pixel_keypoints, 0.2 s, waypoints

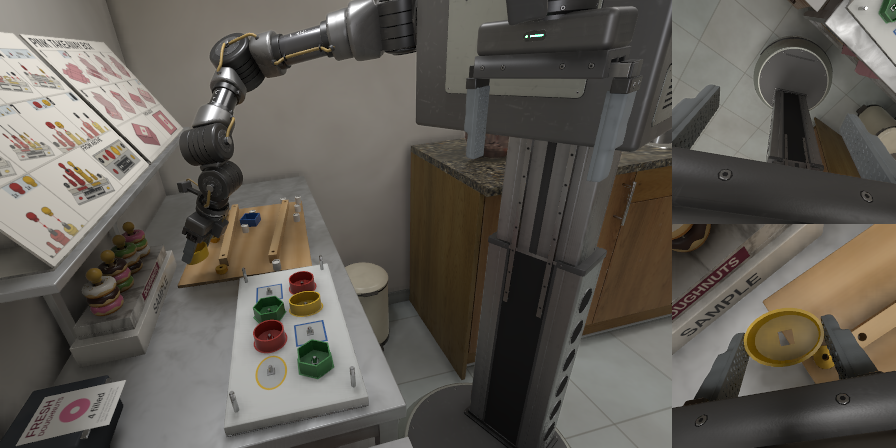R -337 62 868, -45 74 50, 24 -44 87, 65. L 193 -68 357, 8 90 44, -61 -30 73, 110. Base. Camera 506, -8 -90 -44

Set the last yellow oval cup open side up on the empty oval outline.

R389490451364563451381536449 L713190498 B500500500
